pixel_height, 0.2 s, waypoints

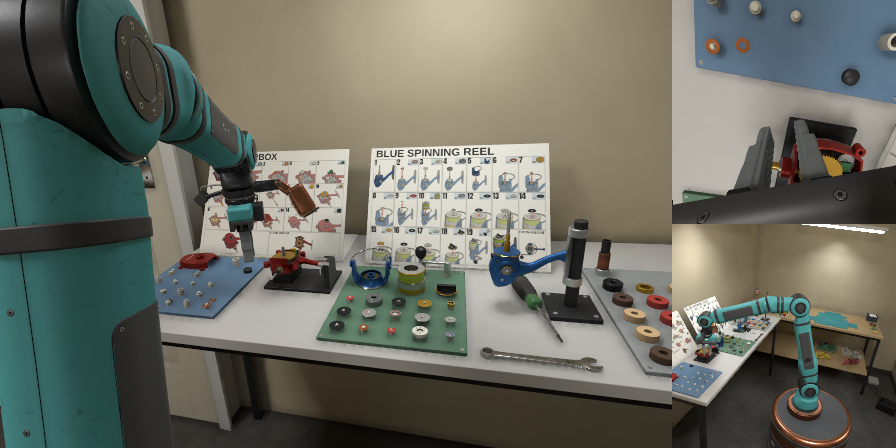R -218 344 823, 0 100 0, -13 0 99, 22. Base. Camera 430, -2 33 94, 100 7 0

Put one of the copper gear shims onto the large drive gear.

R227269062500449500500 B500500500
